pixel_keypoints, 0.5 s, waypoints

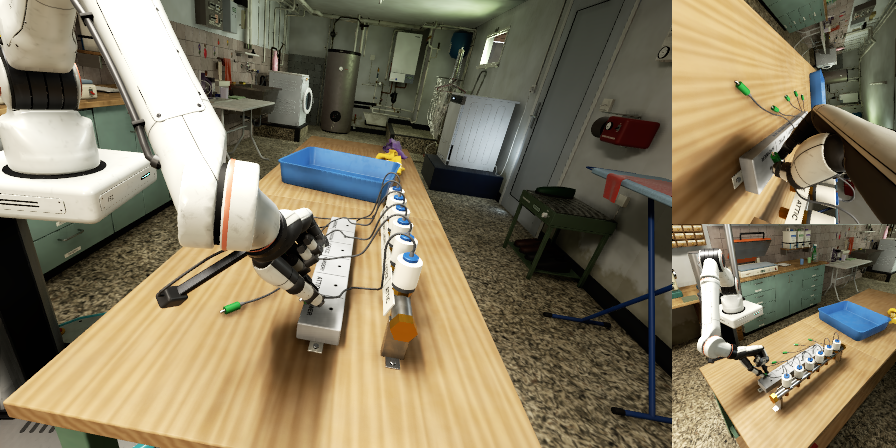R -40 117 557, 50 70 51, -31 -41 86, 0, tips 22 54 177, 23 82 179, 9 64 91, -14 61 81, -31 59 74. Base. Camera 421, 12 -90 -42

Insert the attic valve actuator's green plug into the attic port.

R403573330450641391441628394t501513495i502485495m500500499r500501499l500500499 B500500500
